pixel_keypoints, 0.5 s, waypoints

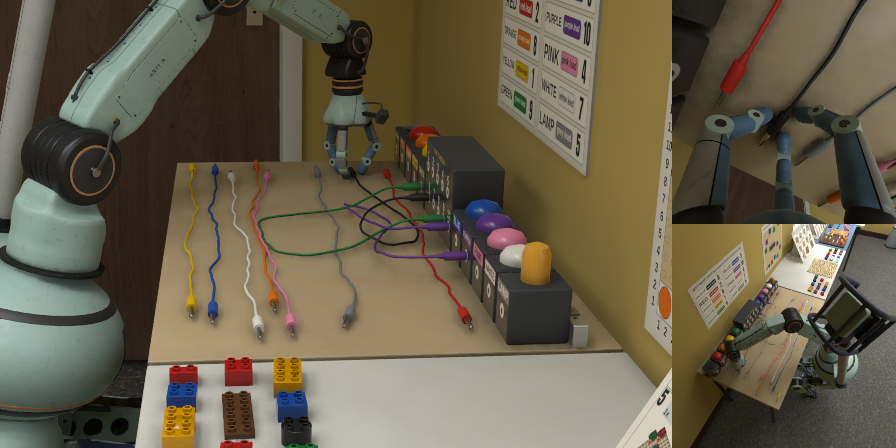R 26 -107 2173, 2 96 29, -97 10 -24, 30, tips 0 -24 147, 20 12 146, -19 11 146. Base. Camera 1292, 1 -96 -29

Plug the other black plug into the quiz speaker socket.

R511329501520418500504420501t500510500i493497500m505498500 B500500500
